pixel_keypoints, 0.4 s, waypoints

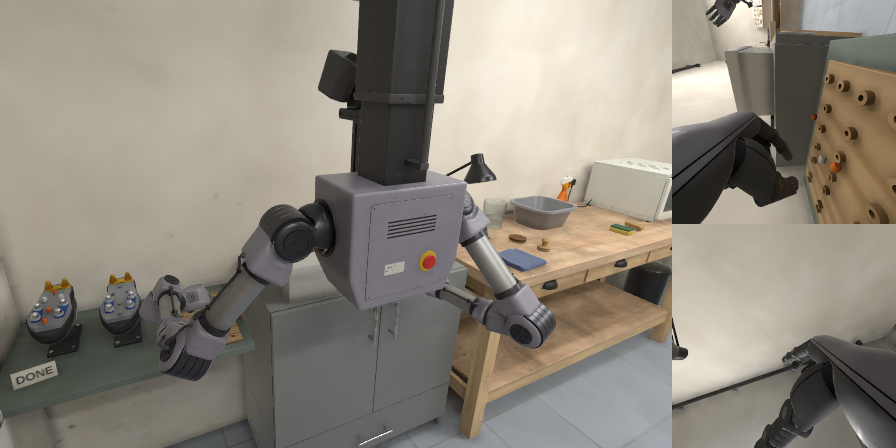R 374 -4 1298, 66 -74 11, -73 -59 36, 96, tips 15 -12 123, 26 105 124, 5 106 125, -16 106 122, -40 102 103. L -460 273 1305, -26 28 93, -90 28 -34, 11, tips 15 -28 124, 22 -65 126, 5 -44 74, -11 -40 66, -27 -37 59. Base. Camera 813, 3 -94 -34

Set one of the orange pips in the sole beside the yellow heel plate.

R587536500 L363642527363644527369641524t500500500i500501500m500500499r500500500l500500500 B500500500
